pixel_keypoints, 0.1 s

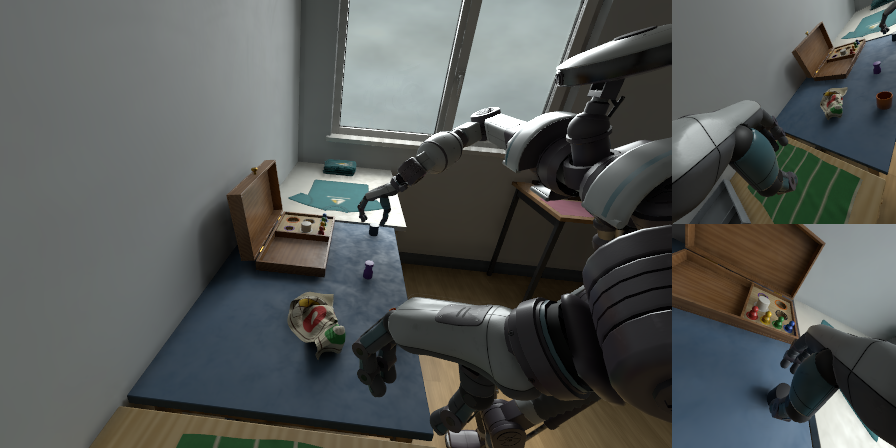R 154 -18 1293, -8 90 43, -91 -24 34, 58, tips 21 19 153, 30 98 155, 5 97 154. L 86 192 351, -14 86 48, 76 41 -51, 50, tips 21 -23 153, 30 -93 154, 6 -93 154. Base. Camera 1401, 7 -89 -44

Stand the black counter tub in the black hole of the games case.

R541453509545496510530491507t500501500i500499500m500500500 L608639500602784504551725497t500500500i500500500 B500500500
